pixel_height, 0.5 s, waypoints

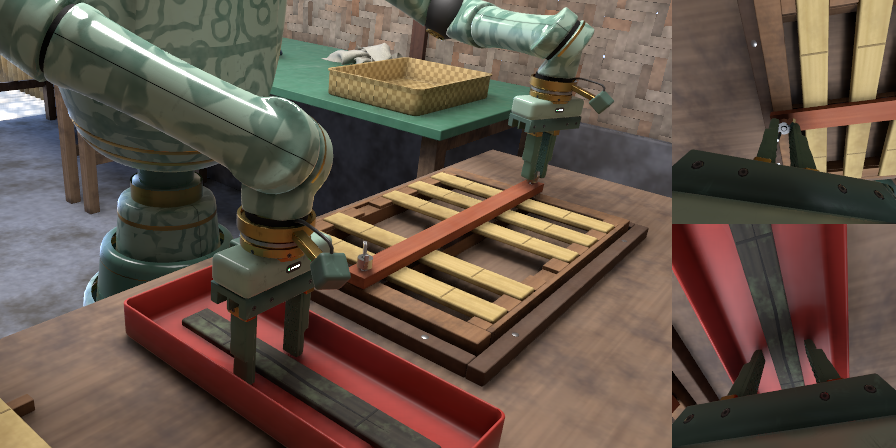R -38 376 532, -1 100 0, -65 -1 -76, 56. L 348 324 1014, -1 100 1, -87 0 -49, 16. Base. Camera 392, 3 40 92, 100 -7 0

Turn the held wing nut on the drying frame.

R252314069500500500500 L533169068500500500484 B500500500
